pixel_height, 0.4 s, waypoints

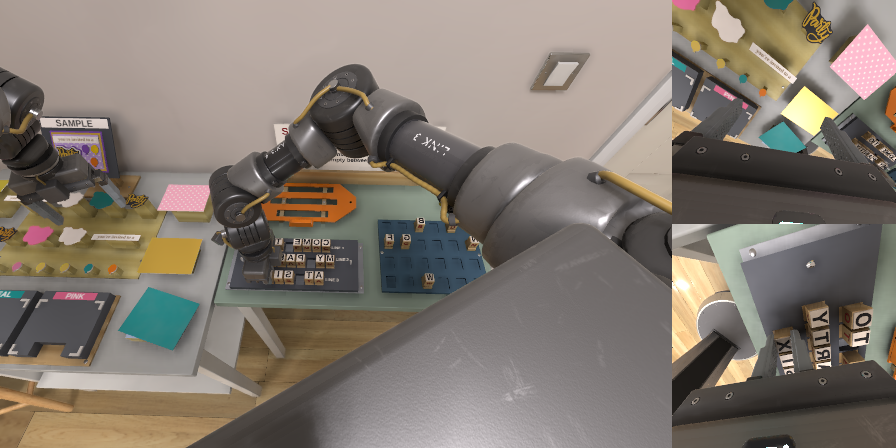R -164 681 320, 1 100 0, 3 0 100, 20. L -517 511 389, 0 100 0, 92 0 39, 110. Base. Head -28 55. Camera 716, 0 82 57, 100 0 0

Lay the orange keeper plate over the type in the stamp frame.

R267274034500500500513 L088208205 B500500500
